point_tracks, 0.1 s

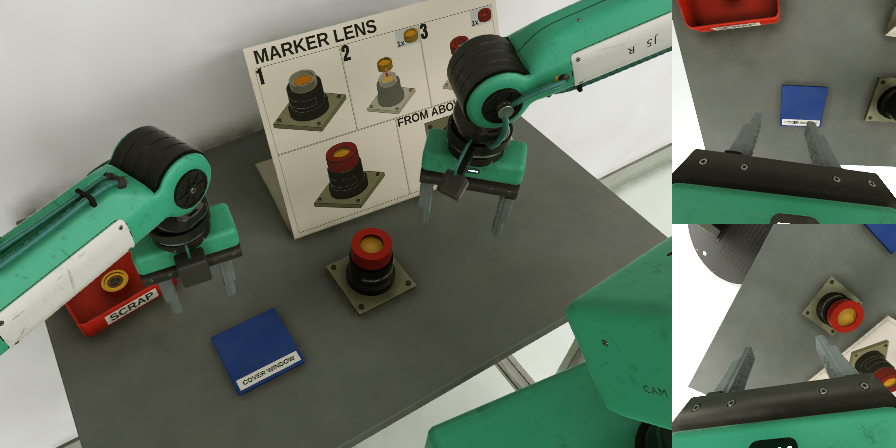R 158 -8 766, 2 65 76, -97 -18 18, 80. L -163 84 740, 2 64 76, 93 -30 23, 56. Camera 757, -2 -65 -76
0: (474.7, 146.0, 0.675)
1: (500.2, 224.2, 0.757)
2: (420.7, 209.7, 0.775)
10: (180.1, 229.2, 0.648)
11: (231.2, 281.8, 0.749)
12: (170.5, 302.1, 0.731)

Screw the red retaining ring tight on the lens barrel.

done
